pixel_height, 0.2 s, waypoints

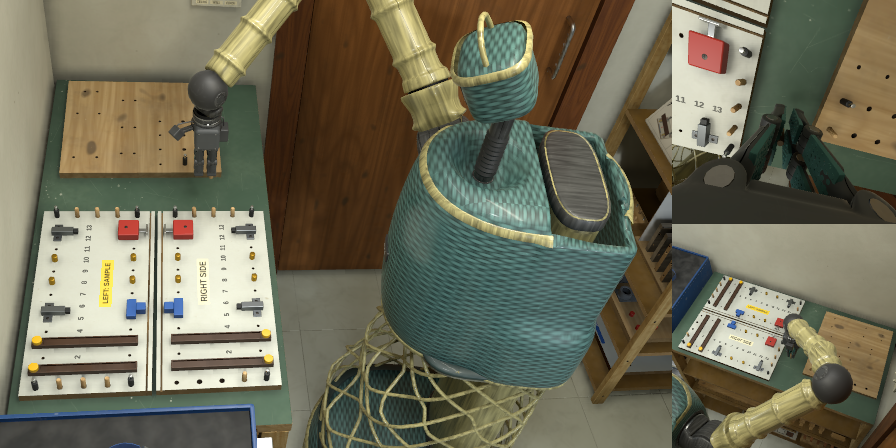R -123 1368 1448, 0 100 1, -14 -1 99, 8. Base. Camera 1472, 10 72 69, 99 -14 0

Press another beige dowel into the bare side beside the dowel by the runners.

R205183104499500500492 B500500500
